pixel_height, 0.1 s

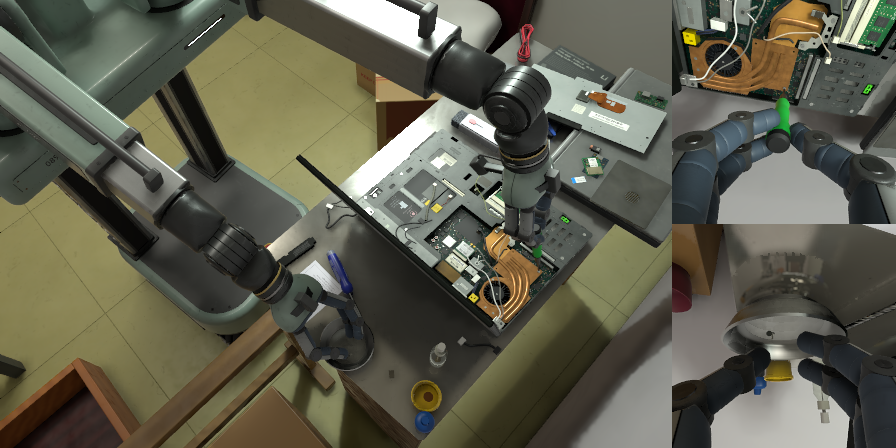R -60 792 219, 61 71 -36, 50 1 87, 20, tips 0 -19 146, 12 18 147, -12 18 147. L 239 692 358, 28 93 -22, 61 0 79, 6, tips 0 11 145, 12 -11 146, -12 -13 146. Camera 828, -8 87 48, 100 10 0

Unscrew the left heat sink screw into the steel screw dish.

R345340036t500500500i500500500m500500500 L534228134500500500494t500485493i500510496m500513495
